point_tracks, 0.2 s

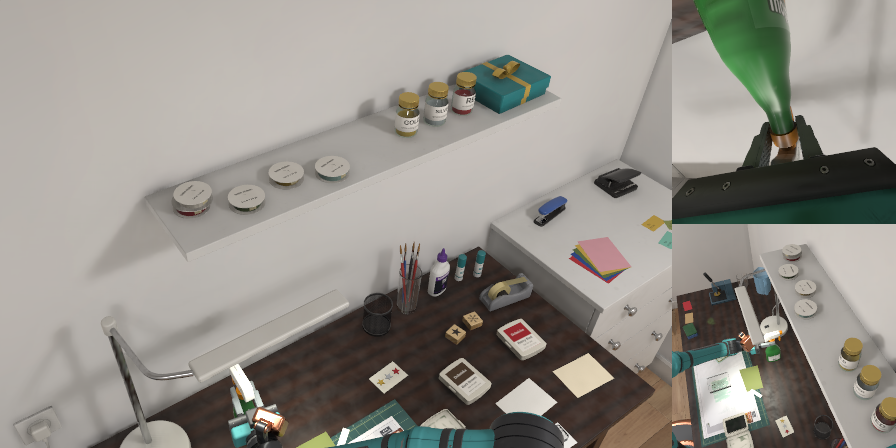R -217 387 1493, -39 -66 64, -92 25 -30, 32. Camera 1449, 1 -75 -66
0: (258.1, 434.2, 1.416)
1: (252.6, 385.6, 1.501)
2: (231.0, 393.1, 1.486)

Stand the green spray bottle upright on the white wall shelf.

0: (263.9, 433.0, 1.382)
1: (258.4, 383.6, 1.466)
2: (240.4, 389.0, 1.455)
